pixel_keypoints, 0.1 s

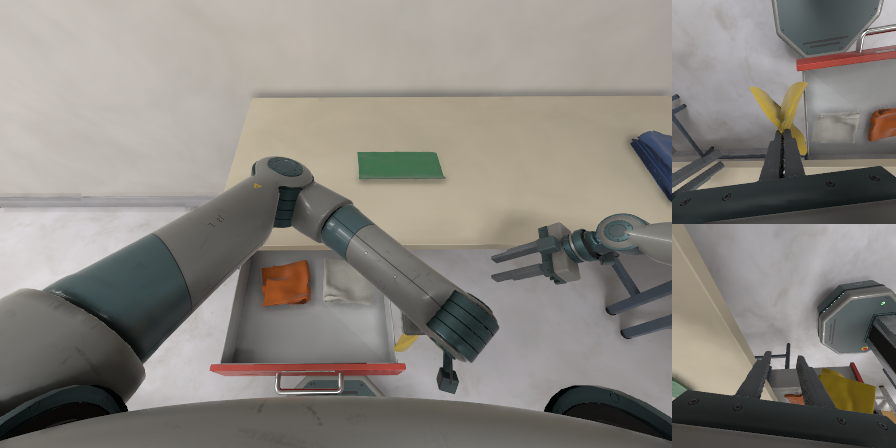R 428 116 735, -49 37 79, -30 78 -55, 46. L 197 195 611, 14 25 96, -99 8 12, 3. Base. Head 0 55. Camera 1509, 0 -57 -82

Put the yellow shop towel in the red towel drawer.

R710541514660547507663580506 L606655550591646539598646540 B500500500
